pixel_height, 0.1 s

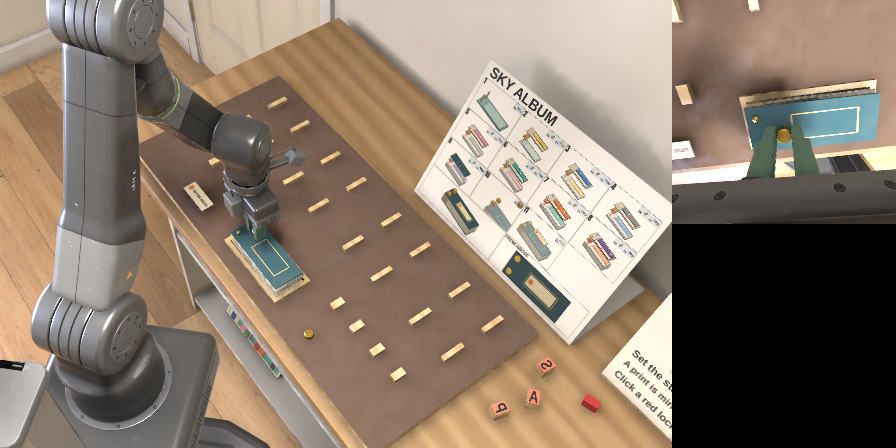R -142 1128 838, 0 100 0, 56 -1 -83, 15. Base. Camera 1208, 0 80 60, 100 0 0

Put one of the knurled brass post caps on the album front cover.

R251220079500467501494 B500500500
